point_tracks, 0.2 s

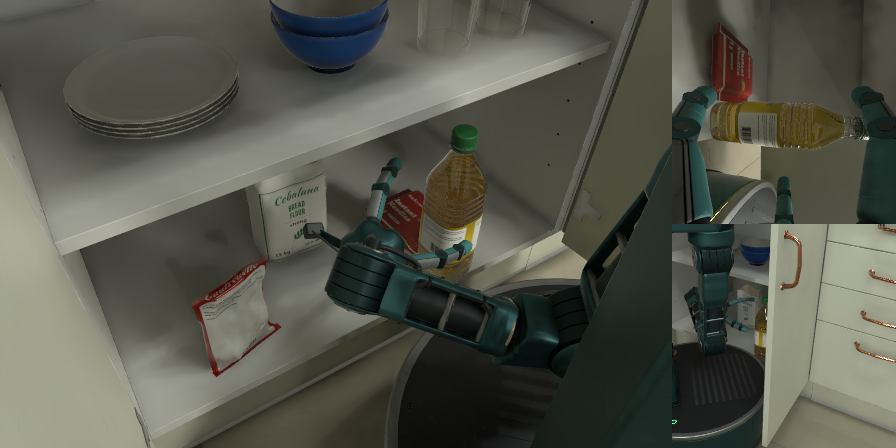R 106 -3 844, 52 -42 75, 56 -49 -66, 148, tips 0 -87 151, 75 43 151, -76 44 151. Camera 739, -2 -72 -69
0: (369.1, 258.9, 0.754)
1: (373.1, 247.3, 0.900)
2: (448.0, 190.2, 0.788)
3: (0.000, -0.087, 0.151)
4: (0.075, 0.043, 0.151)
5: (-0.076, 0.044, 0.151)

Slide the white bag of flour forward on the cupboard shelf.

0: (363.8, 255.3, 0.752)
1: (357.5, 247.2, 0.898)
2: (441.3, 193.2, 0.802)
3: (0.000, -0.088, 0.150)
4: (0.077, 0.044, 0.151)
5: (-0.076, 0.044, 0.150)
